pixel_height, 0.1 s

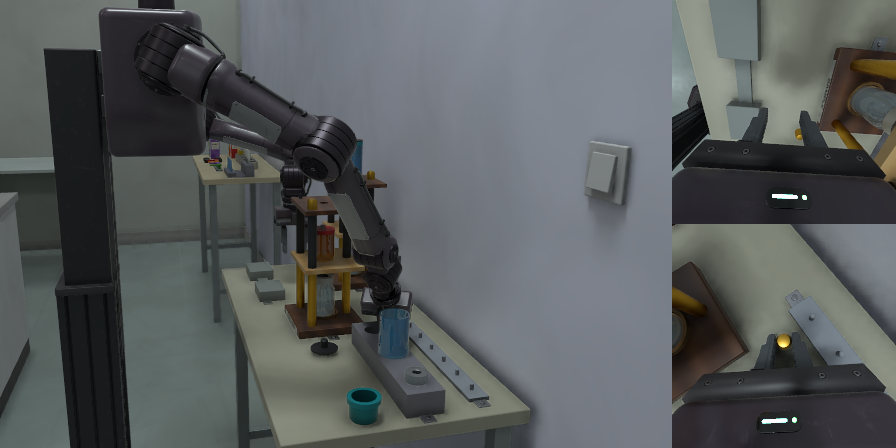R 133 581 1397, 14 81 57, 97 1 -25, 22. L -114 489 1745, 0 100 0, 96 0 26, 45. Base. Camera 602, 0 23 97, 100 -1 0

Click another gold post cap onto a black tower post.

R389320033500499500489 L294247112 B500500500
